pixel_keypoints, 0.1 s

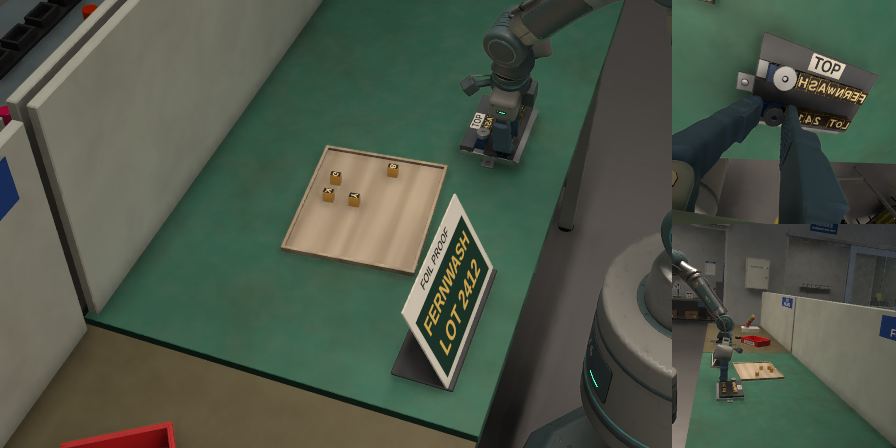R 316 -169 1838, 12 55 83, 35 -80 48, 27. Base. Camera 1225, -3 -71 -70

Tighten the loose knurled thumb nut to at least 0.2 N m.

R675293497669372497670342498 B500500500
